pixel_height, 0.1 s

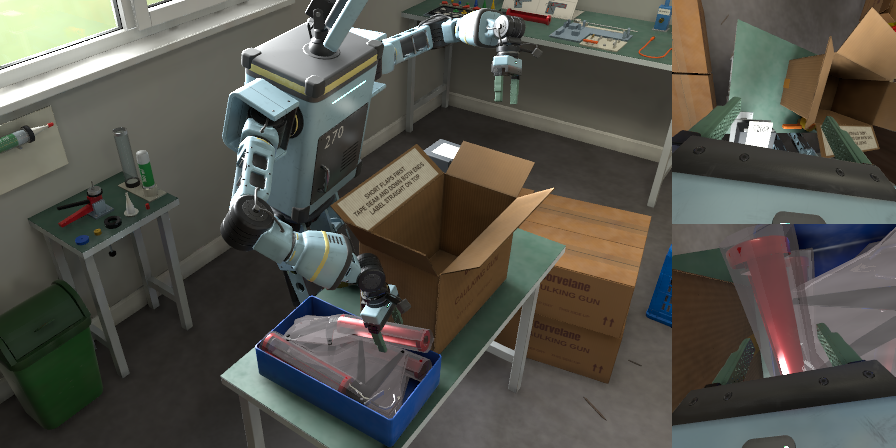R 97 1170 1186, 26 97 1, -47 13 -87, 85. L 485 833 1824, -4 88 -48, -57 -41 -71, 110. Base. Camera 1293, -2 57 82, 100 3 0

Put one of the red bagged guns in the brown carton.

R390336112500500500501 L505098460 B500500500
